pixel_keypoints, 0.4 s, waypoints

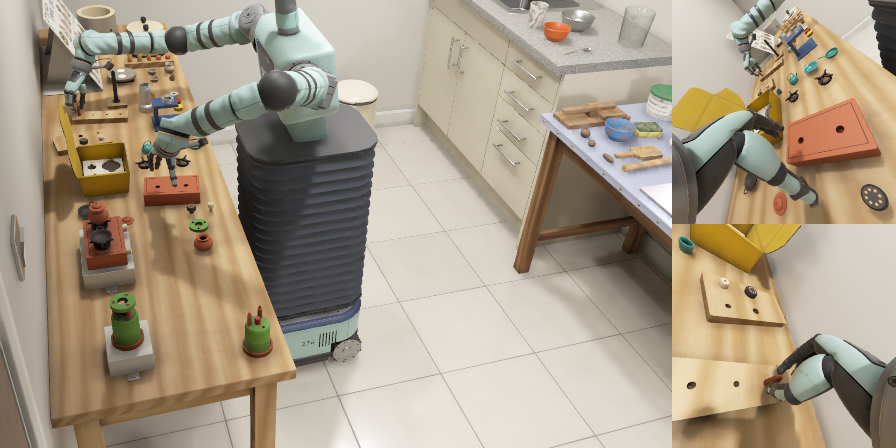R -817 -367 2302, -6 80 59, -46 50 -73, 8, tips 13 25 104, 13 54 105, 5 37 62. L -452 -129 1920, -6 80 59, 65 48 -58, 81, tips 13 10 103, 18 -89 104, 3 -90 105. Base. Camera 1164, 7 -80 -59

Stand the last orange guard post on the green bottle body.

R237272500245323498241327501t500505500i500495500m501500499 L325366500 B500500500
